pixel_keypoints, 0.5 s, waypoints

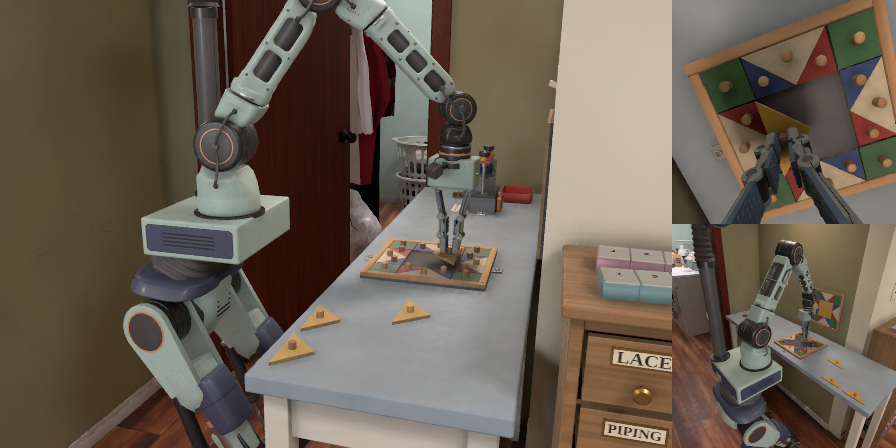R 240 39 1384, 0 96 27, -92 -11 37, 12. Base. Camera 461, 0 -96 -27

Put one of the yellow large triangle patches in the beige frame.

R615454503617538504607536501 B500500500
